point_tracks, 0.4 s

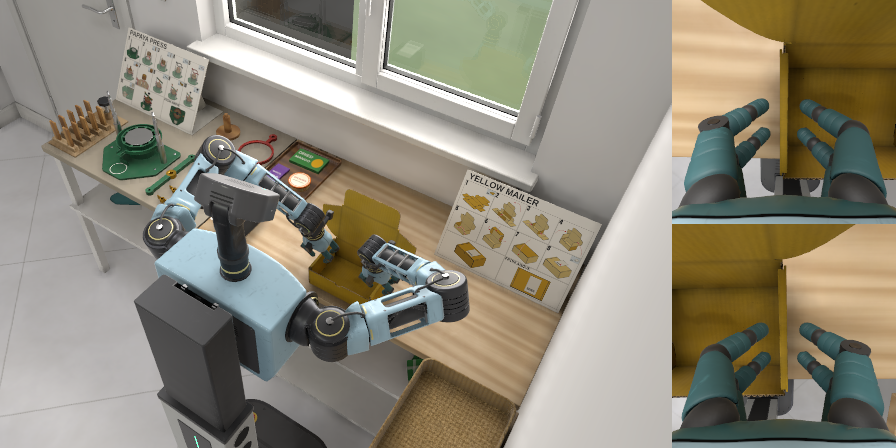R 132 174 1777, 14 46 87, 84 41 -35, 31, tips 19 -24 131, 19 24 131, -19 23 131, -19 -24 131. L -43 86 1857, 14 46 88, 85 41 -35, 31, tips 18 24 131, 19 -23 131, -19 -24 131, -19 24 131. Base. Camera 1492, 3 -69 -72
0: (376.0, 265.4, 1.672)
1: (371.9, 277.9, 1.786)
2: (387.0, 285.5, 1.768)
3: (0.019, -0.024, 0.131)
4: (0.019, 0.024, 0.131)
5: (-0.019, 0.023, 0.131)
6: (-0.019, -0.024, 0.131)
10: (314.5, 233.8, 1.752)
11: (328.1, 254.4, 1.848)
12: (314.2, 247.4, 1.866)
13: (0.018, 0.024, 0.131)
14: (0.019, -0.023, 0.131)
15: (-0.019, -0.024, 0.131)
16: (-0.019, 0.024, 0.131)
base: (0.000, 0.000, 0.000)

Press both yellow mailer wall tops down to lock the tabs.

0: (383.9, 257.9, 1.662)
1: (373.8, 279.3, 1.761)
2: (389.1, 286.9, 1.743)
5: (-0.019, 0.024, 0.131)
10: (313.0, 224.3, 1.745)
11: (320.9, 253.4, 1.826)
12: (307.1, 246.5, 1.844)
